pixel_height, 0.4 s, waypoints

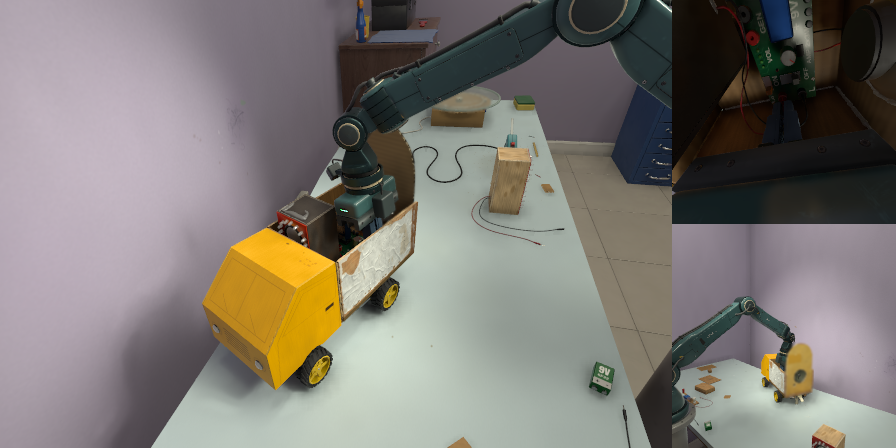R 39 436 527, 13 98 -11, 65 0 76, 3. Camera 576, -4 58 81, 100 8 0

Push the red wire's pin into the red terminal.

R375250134500500499497
